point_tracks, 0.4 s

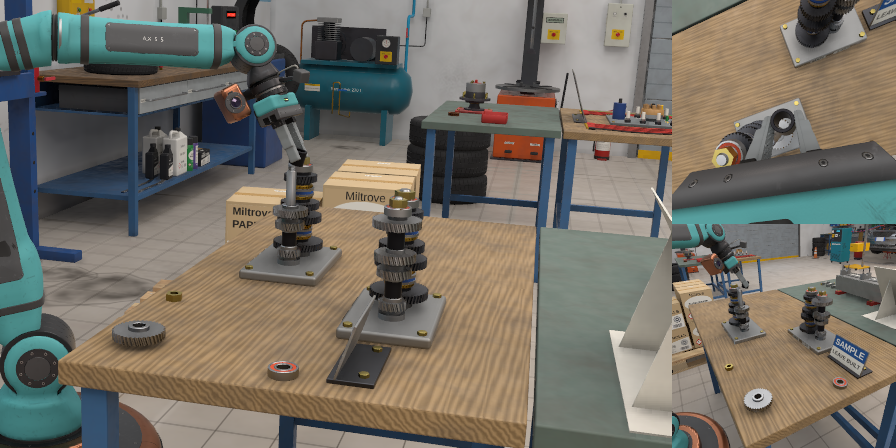R -76 -137 1813, 40 92 4, -35 19 -91, 29. Base. Camera 536, 5 -97 -23
0: (272.4, 97.2, 1.808)
1: (301.3, 151.9, 1.835)
2: (291.6, 154.9, 1.790)
base: (0.000, 0.000, 0.000)

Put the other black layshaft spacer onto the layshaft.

0: (250.4, 101.4, 1.833)
1: (291.9, 144.8, 1.867)
2: (290.0, 147.4, 1.831)
